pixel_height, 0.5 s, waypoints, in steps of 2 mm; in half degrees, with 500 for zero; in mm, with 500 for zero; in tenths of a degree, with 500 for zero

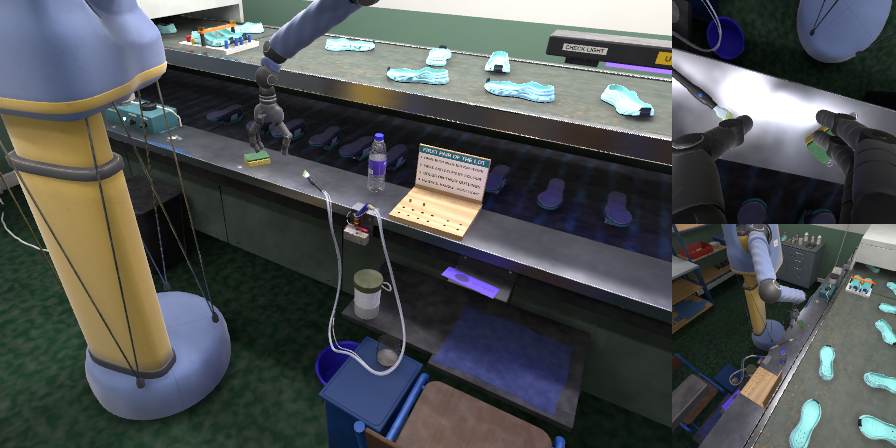R -238 700 1577, -1 100 0, -94 -1 34, 82, tips 0 -53 176, 15 51 178, -15 52 178. Base. Camera 1562, 0 55 83, 100 -1 0

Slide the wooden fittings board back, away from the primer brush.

R271147431500500500501t500499500i500501500m500500500 B478418499
